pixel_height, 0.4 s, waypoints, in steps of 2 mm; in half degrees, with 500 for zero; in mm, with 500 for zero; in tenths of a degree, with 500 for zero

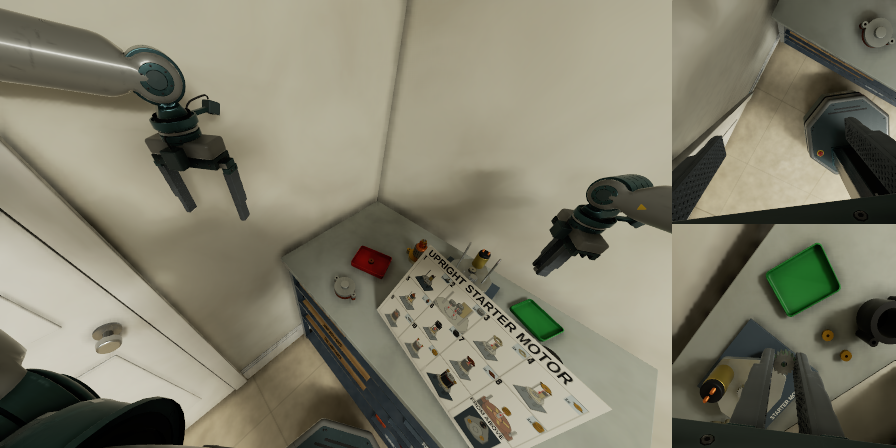R 589 528 388, 0 100 0, -31 0 -95, 21. L -274 323 400, 0 100 0, 98 0 -21, 128. Base. Camera 1613, 0 68 74, 100 0 0

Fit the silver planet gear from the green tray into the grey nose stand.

R480244543500500500479 L215208645500500500500 B500500500
